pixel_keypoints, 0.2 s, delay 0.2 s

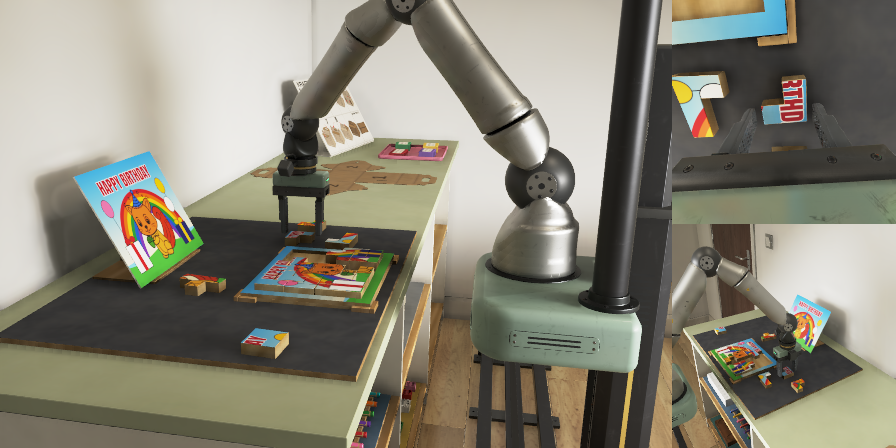R -73 8 1497, 0 97 26, -98 -6 21, 63. Camera 1242, 0 -96 -26

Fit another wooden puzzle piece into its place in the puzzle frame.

R464427502484511502446508502
